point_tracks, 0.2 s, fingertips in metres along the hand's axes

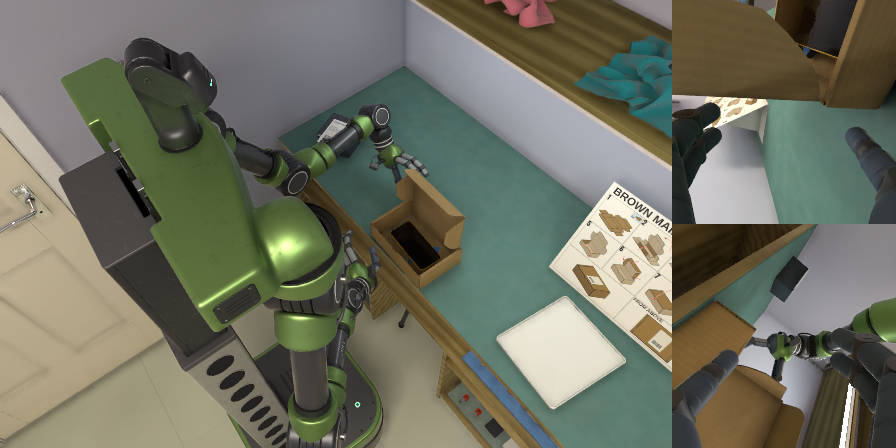R 67 56 1484, -2 -75 66, -75 -43 -50, 79, tips 0 -49 145, 12 48 147, -12 48 147. L 236 -120 1582, 60 77 -21, -17 38 91, 107, tips 0 63 145, 12 -61 147, -12 -62 147. Base. Camera 2121, -11 -56 -82
0: (361.1, 278.0, 1.404)
1: (371.7, 250.2, 1.509)
2: (345.9, 235.7, 1.459)
3 thumb: (0.000, -0.049, 0.145)
4 index: (0.012, 0.048, 0.147)
5 middle: (-0.012, 0.048, 0.147)
10: (388.9, 153.2, 1.607)
11: (407.7, 192.2, 1.640)
12: (420.7, 173.2, 1.524)
13 thumb: (0.000, 0.063, 0.145)
14 index: (0.012, -0.061, 0.147)
15 middle: (-0.012, -0.062, 0.147)
base: (0.000, 0.000, 0.000)

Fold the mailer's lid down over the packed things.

0: (369.2, 276.3, 1.424)
1: (379.1, 249.0, 1.529)
2: (353.9, 234.6, 1.479)
3 thumb: (0.000, -0.048, 0.145)
5 middle: (-0.012, 0.047, 0.147)
10: (395.3, 161.2, 1.586)
11: (414.5, 200.2, 1.620)
12: (427.6, 181.9, 1.503)
13 thumb: (0.000, 0.062, 0.146)
14 index: (0.012, -0.062, 0.147)
